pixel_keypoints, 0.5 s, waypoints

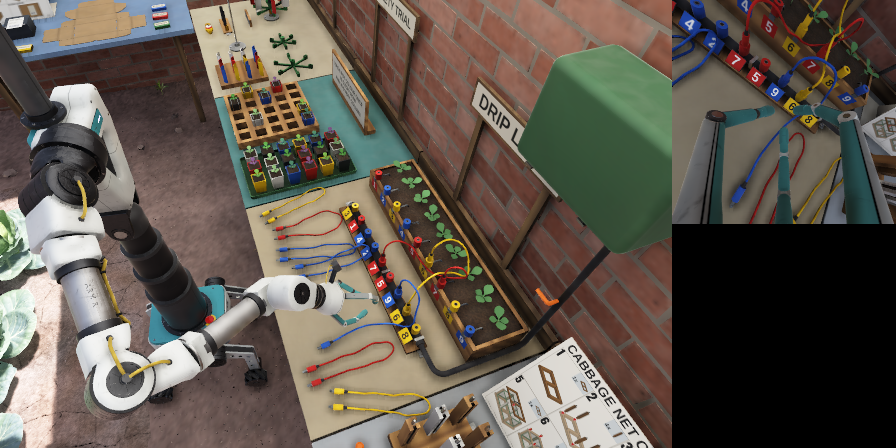R 85 218 1139, 64 22 74, 47 65 -60, 33, tips 0 -23 199, 20 11 199, -20 11 199. Base. Camera 1156, -1 -62 -79

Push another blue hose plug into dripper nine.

R495616472504625484514653481t500500500i500500500m500500500 B500500500
